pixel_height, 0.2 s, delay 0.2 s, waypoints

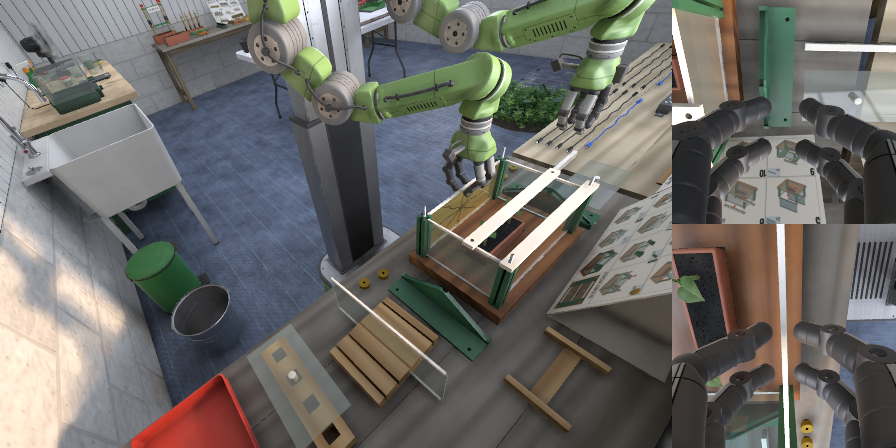R 239 499 614, 0 100 0, -61 0 79, 15, tips 18 -16 146, 18 15 146, -18 16 146, -18 -15 146. L 506 422 695, 0 100 0, 79 0 61, 20, tips 18 18 147, 18 -17 147, -18 -17 146, -18 17 146. Base. Camera 661, -11 68 73, 99 17 0

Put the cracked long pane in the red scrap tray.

R465187155500499500496t500503501i500497501m500498501r500502501 L575123240500499500501t500500500i500500500m500500500r500501500 B500501500
